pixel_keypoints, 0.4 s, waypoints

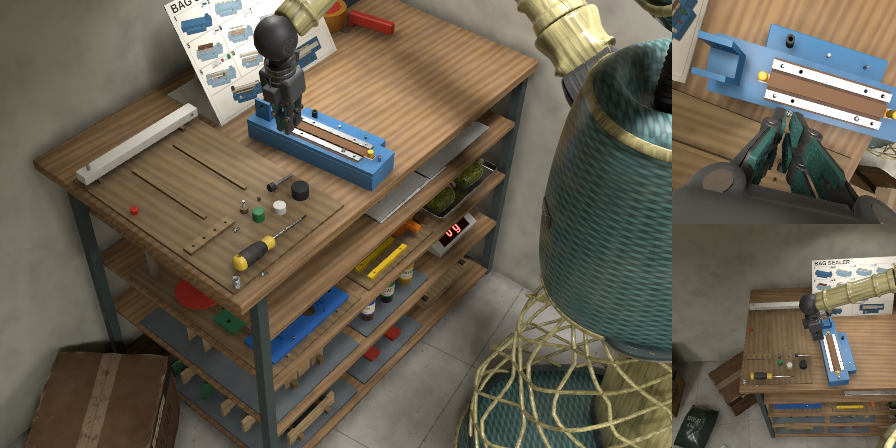R -101 -224 1875, 7 60 80, 82 42 -38, 8. Base. Camera 1276, 0 -71 -70

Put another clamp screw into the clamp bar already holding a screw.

R449304513455353515464358517 B500500500
